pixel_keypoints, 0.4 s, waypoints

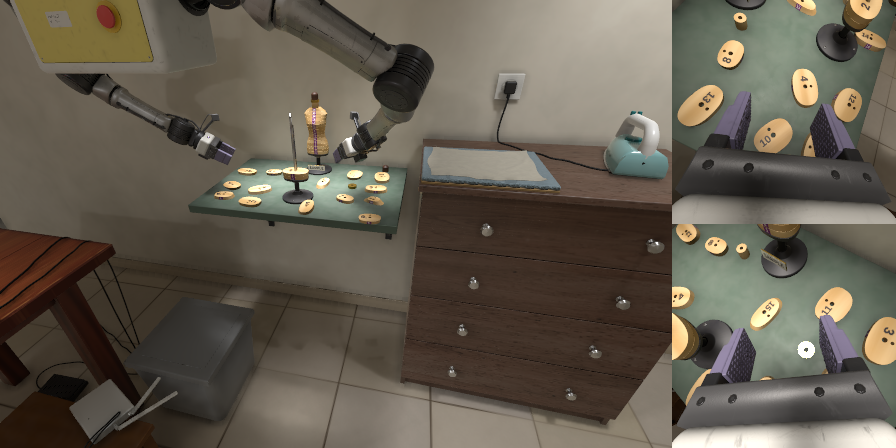R 38 -242 1157, -40 16 90, 85 -28 43, 72. L -391 -250 1208, 84 41 35, 10 50 -86, 67. Base. Camera 1340, -3 -86 -51

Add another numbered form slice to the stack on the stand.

R542382551524399570549397541 L360372500
